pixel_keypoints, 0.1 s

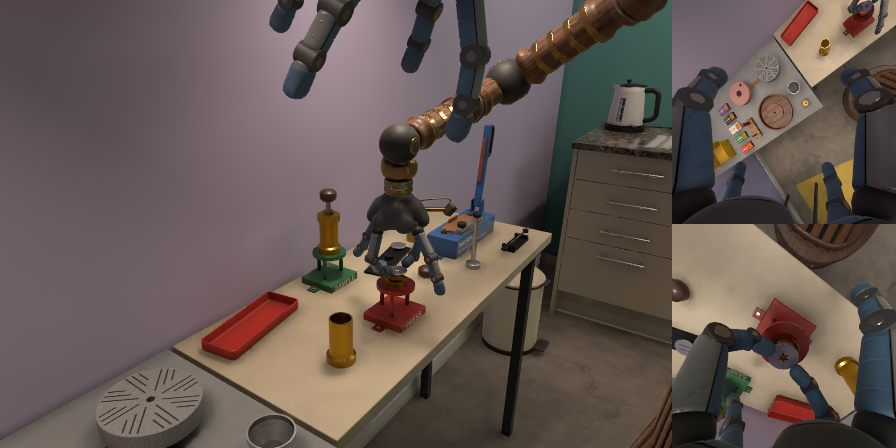R 133 102 1151, 2 93 36, -77 24 -60, 36, tips 0 -30 163, 121 0 174, 0 26 163, -126 0 173. L 29 -154 514, -35 76 55, 54 -32 78, 195, tips 0 110 179, 110 0 179, 0 -110 179, -110 0 179. Base. Camera 627, -1 -93 -36

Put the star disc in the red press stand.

R559496501565568498552576506t500504498i500500500m500494496r494500496 L581107500r500500500 B500500500
